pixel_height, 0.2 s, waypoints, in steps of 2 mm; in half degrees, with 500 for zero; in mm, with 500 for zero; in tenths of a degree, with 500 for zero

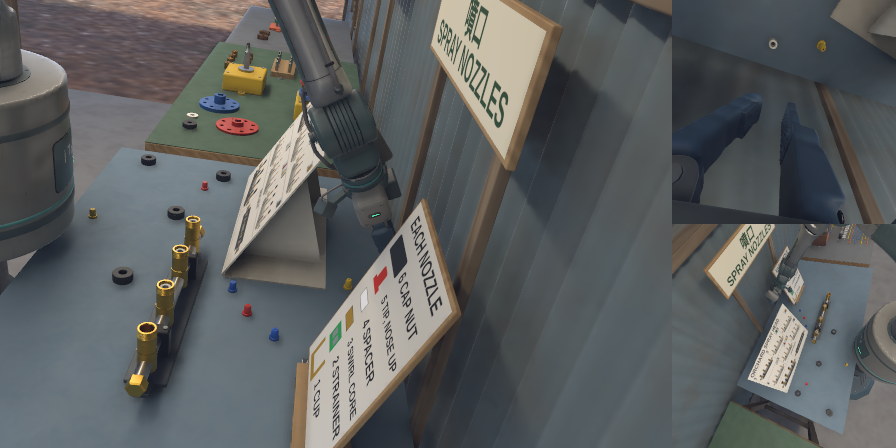R 163 478 831, 44 85 29, -17 -24 96, 28. Base. Camera 1460, 8 48 87, 99 -16 0

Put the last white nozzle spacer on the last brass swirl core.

R382259471500500500500
